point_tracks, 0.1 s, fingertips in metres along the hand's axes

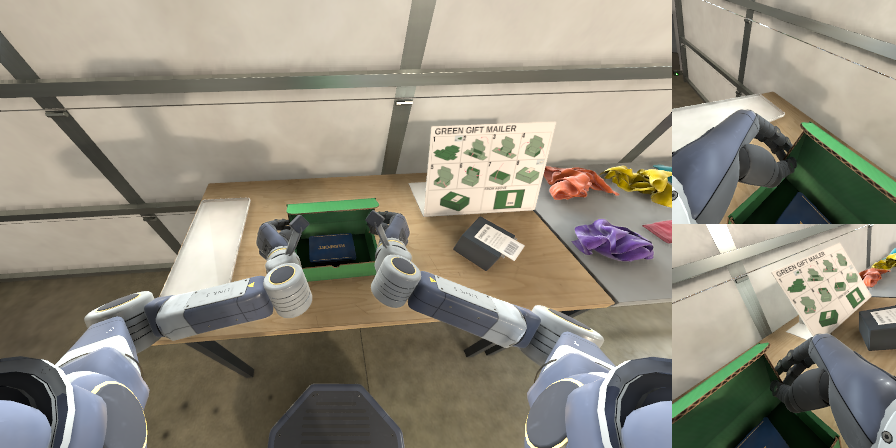R 98 -6 612, -43 -16 89, 81 -50 31, 1, tips 21 41 123, 25 62 128, 4 52 124, -10 43 56, -22 41 51. L -117 10 599, 29 -22 93, 91 37 -20, 2, tips 18 -41 124, 23 -60 127, 7 -55 127, -10 -43 56, -22 -42 51. Base. Head 0 49. Camera 1401, 0 -66 -75
0: (404.2, 229.4, 0.506)
1: (369.3, 222.9, 0.609)
2: (375.5, 218.9, 0.616)
3 thumb: (0.021, 0.041, 0.123)
4 index: (0.025, 0.062, 0.128)
5 middle: (0.004, 0.052, 0.124)
6 ring: (-0.010, 0.043, 0.056)
7 little: (-0.022, 0.041, 0.051)
10: (262.1, 240.1, 0.487)
11: (293.1, 228.3, 0.596)
12: (285.7, 225.1, 0.601)
13 thumb: (0.018, -0.041, 0.124)
14 index: (0.023, -0.060, 0.127)
15 middle: (0.007, -0.055, 0.127)
16 ring: (-0.010, -0.043, 0.056)
17 little: (-0.022, -0.042, 0.051)
base: (0.000, 0.000, 0.000)
head: (0.001, 0.852)

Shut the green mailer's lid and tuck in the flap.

0: (400.5, 240.6, 0.515)
1: (365.3, 231.8, 0.615)
2: (370.8, 227.7, 0.622)
3 thumb: (0.018, 0.059, 0.115)
4 index: (0.021, 0.041, 0.121)
5 middle: (0.005, 0.043, 0.119)
7 little: (-0.021, 0.041, 0.051)
10: (267.3, 251.0, 0.497)
11: (298.2, 236.6, 0.604)
12: (291.7, 233.4, 0.608)
13 thumb: (0.017, -0.061, 0.114)
14 index: (0.020, -0.040, 0.120)
15 middle: (0.005, -0.042, 0.120)
16 ring: (-0.010, -0.042, 0.056)
17 little: (-0.022, -0.041, 0.052)
head: (0.002, 0.851)
